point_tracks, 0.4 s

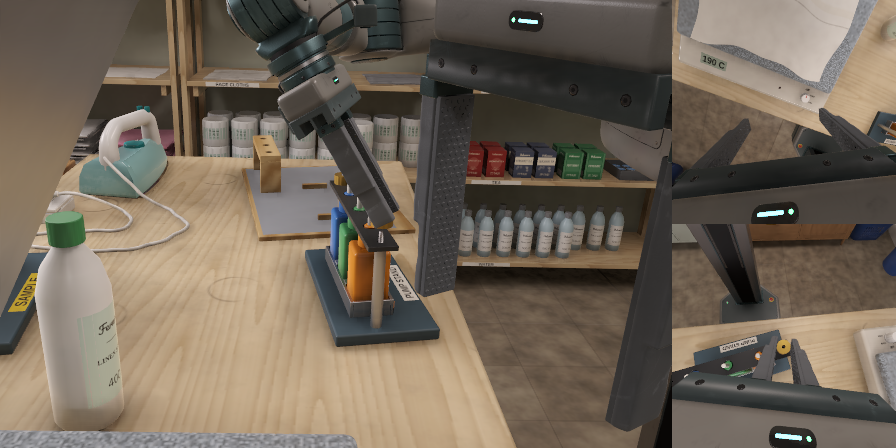R 54 -17 739, 49 85 20, -24 35 -91, 24. L 96 52 338, -3 93 36, -51 -33 80, 128. Base. Camera 1278, 3 -93 -36
0: (330.4, 115.4, 0.716)
1: (385.4, 202.3, 0.759)
2: (378.8, 215.0, 0.719)
10: (553.7, 92.0, 0.295)
11: (430.3, 269.0, 0.398)
12: (644.8, 400.9, 0.279)
base: (0.000, 0.000, 0.000)

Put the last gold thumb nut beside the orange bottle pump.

0: (330.2, 129.3, 0.721)
1: (384.3, 215.8, 0.761)
2: (378.8, 226.7, 0.729)
10: (553.4, 91.8, 0.295)
11: (430.2, 268.8, 0.398)
12: (644.5, 400.6, 0.280)
